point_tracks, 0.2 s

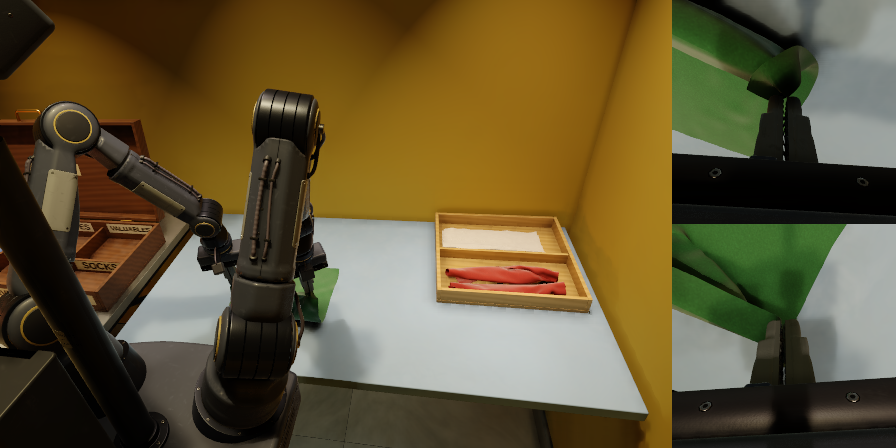R -70 156 1084, 10 70 70, 93 -32 19, 2. L -268 143 1127, 10 70 71, -98 18 -4, 1. Base. Camera 1634, -7 -83 -56
0: (299.4, 254.1, 1.000)
1: (302.9, 286.8, 1.082)
2: (311.1, 283.8, 1.086)
10: (218.9, 247.5, 1.042)
11: (228.1, 278.6, 1.127)
12: (236.3, 277.1, 1.127)
base: (0.000, 0.000, 0.000)

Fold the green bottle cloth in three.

0: (299.3, 265.1, 0.998)
1: (302.8, 297.7, 1.079)
2: (310.3, 294.8, 1.083)
10: (218.2, 257.9, 1.041)
11: (227.5, 289.3, 1.123)
12: (235.2, 287.8, 1.124)
